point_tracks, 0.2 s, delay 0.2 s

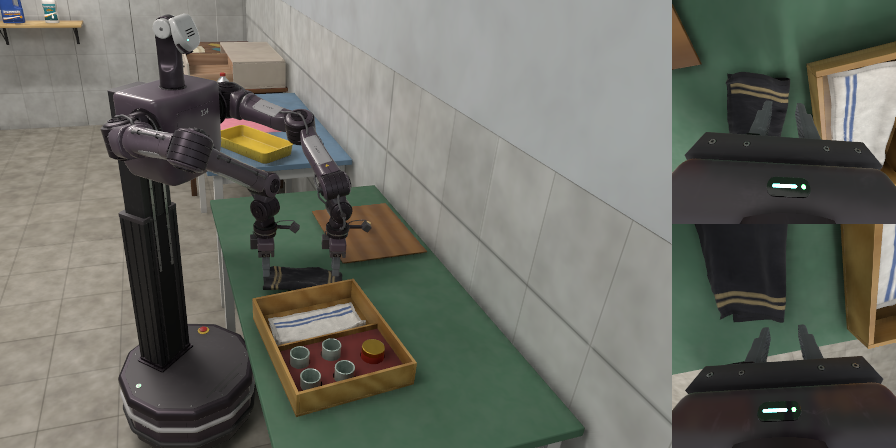R -213 135 1703, -5 88 48, 15 48 -86, 40. L -2 137 1718, -5 88 48, 7 48 -87, 34. Base. Camera 1027, 5 -88 -48
0: (264.4, 233.1, 1.645)
1: (264.5, 262.0, 1.729)
2: (265.4, 272.8, 1.677)
10: (336.3, 233.6, 1.660)
11: (334.9, 272.3, 1.695)
12: (333.7, 262.7, 1.742)
base: (0.000, 0.000, 0.000)

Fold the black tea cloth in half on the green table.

0: (265.1, 229.3, 1.685)
1: (261.1, 258.4, 1.764)
2: (270.8, 267.7, 1.719)
10: (336.4, 233.5, 1.661)
11: (335.0, 272.2, 1.695)
12: (333.8, 262.5, 1.742)
base: (0.000, 0.000, 0.001)
